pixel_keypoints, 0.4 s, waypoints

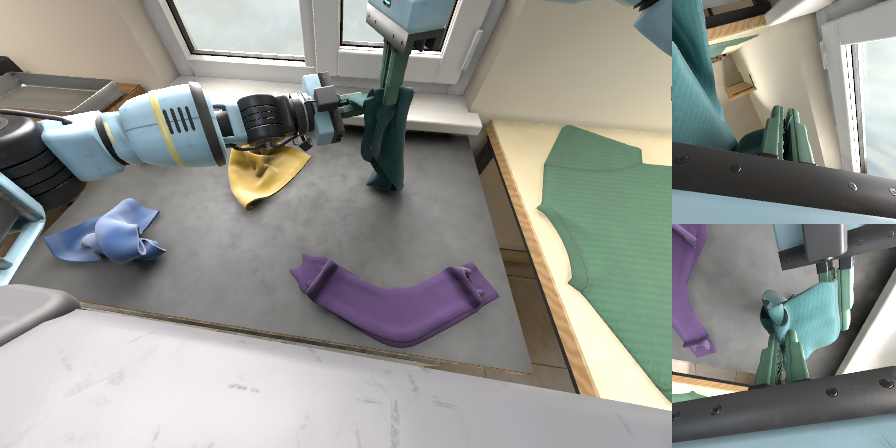R 81 -204 350, 0 53 85, -33 -80 50, 6. L 67 -236 433, 94 -27 19, -28 -96 2, 5. Base. Head 9 57. Camera 590, 0 -54 -84

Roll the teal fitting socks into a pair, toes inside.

R573154507554319508549308501 L474332498532309498535323498 B499500500 E500500
